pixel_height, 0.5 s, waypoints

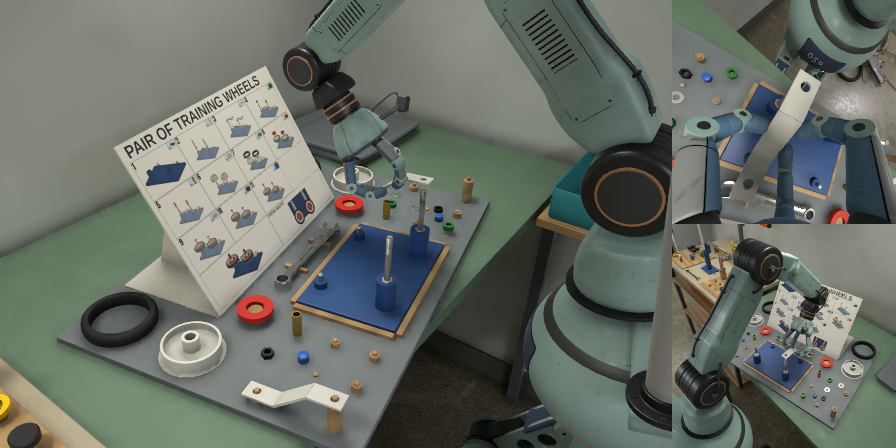R 103 497 906, 56 78 -27, -43 0 -90, 28, tips 0 -26 133, 15 11 130, -17 12 131. Base. Camera 644, 0 53 85, 100 0 0

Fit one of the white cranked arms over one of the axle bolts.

R395192140507494500485t500507497i496495498m502496498 B500500500
